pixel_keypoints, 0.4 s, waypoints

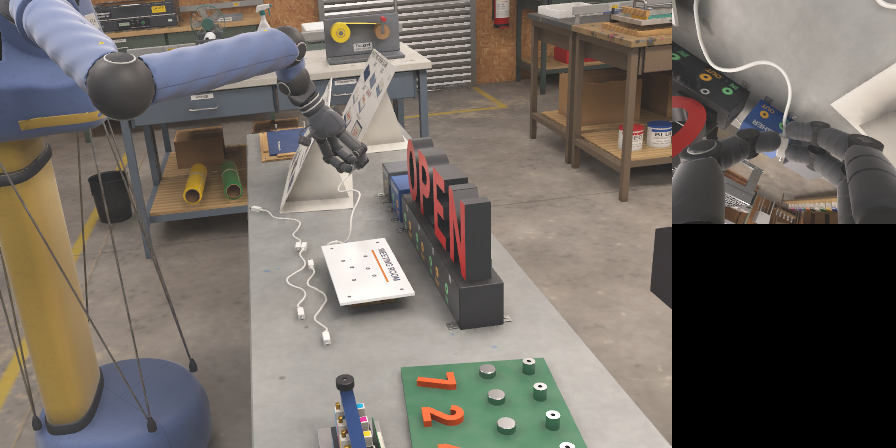R 52 -137 1794, 57 74 36, -51 -2 86, 4, tips 0 -15 158, 15 11 159, -15 12 160. Base. Camera 673, -8 -93 -37

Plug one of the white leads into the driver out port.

R509382531529439546526435542t500514491i500490495m500488493 B500500500
